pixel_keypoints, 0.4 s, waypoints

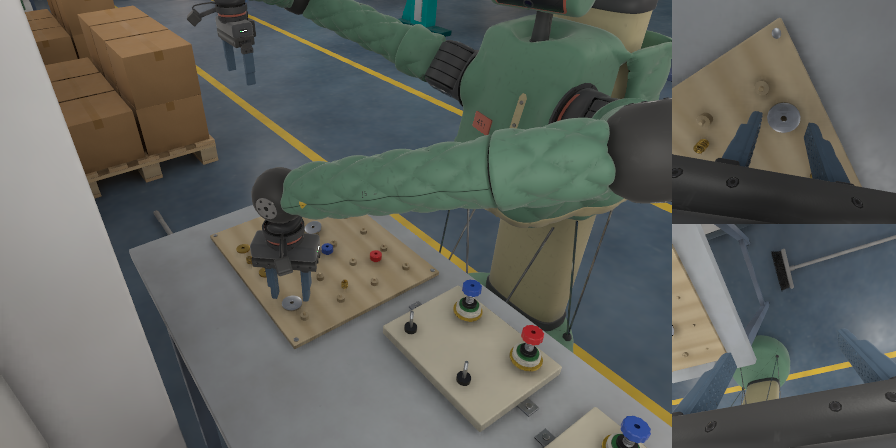R -227 -361 1196, 3 81 59, -51 -49 70, 110. L -82 123 915, 3 81 59, -99 -7 14, 47. Camera 1497, -3 -81 -59

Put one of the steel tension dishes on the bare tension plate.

R397194500415284500394261500 L449535512437608511472613511
